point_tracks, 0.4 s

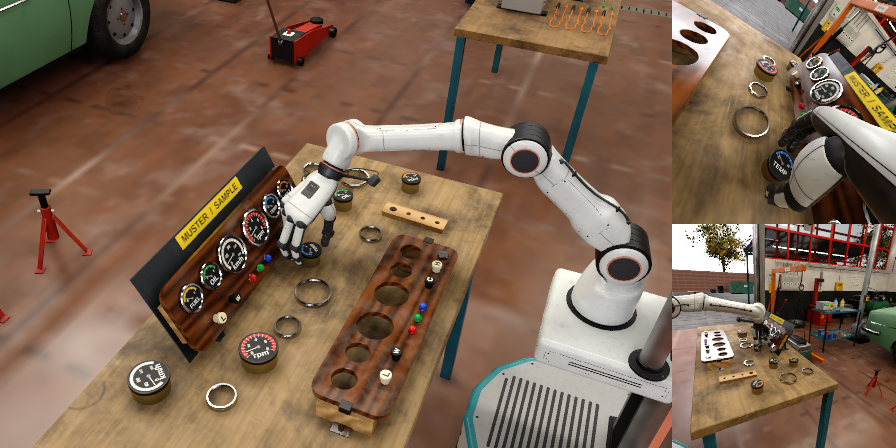R -63 61 1631, -2 78 63, -75 40 -53, 72, tips 21 20 176, 33 113 179, 9 113 177, -14 57 93, -30 55 84. Base. Camera 1114, 3 -78 -62
0: (309.6, 209.5, 1.556)
1: (323.5, 239.8, 1.655)
2: (295.6, 255.2, 1.607)
3: (0.021, 0.020, 0.176)
4: (0.033, 0.113, 0.179)
5: (0.009, 0.113, 0.177)
6: (-0.014, 0.057, 0.093)
7: (-0.030, 0.055, 0.084)
base: (0.000, 0.000, 0.000)

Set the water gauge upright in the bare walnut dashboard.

0: (309.6, 209.5, 1.556)
1: (321.3, 241.0, 1.651)
2: (297.9, 253.9, 1.611)
3: (0.021, 0.028, 0.177)
4: (0.033, 0.103, 0.178)
5: (0.009, 0.105, 0.177)
7: (-0.030, 0.056, 0.085)
